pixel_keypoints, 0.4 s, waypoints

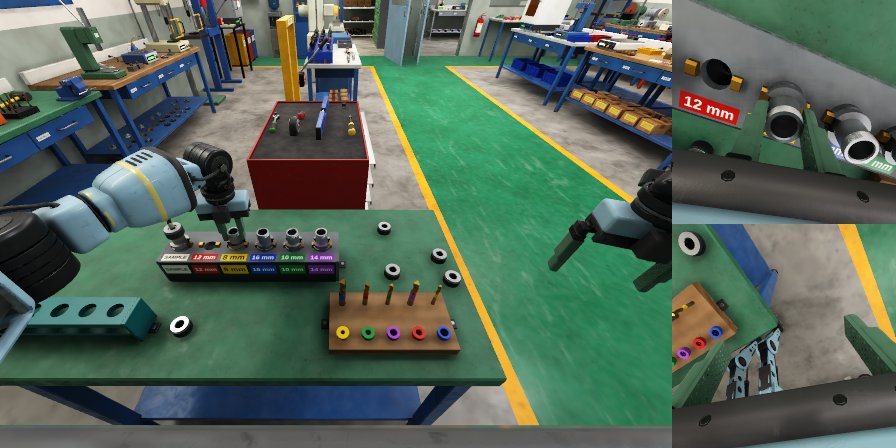R 424 78 425, 0 74 68, 94 23 -24, 110. L -262 27 679, -1 74 67, 99 -9 11, 31. Base. Head 0 42. Camera 600, 0 -74 -67

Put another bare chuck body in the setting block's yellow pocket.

R821487499 L385460503407514502390517504 B500500500
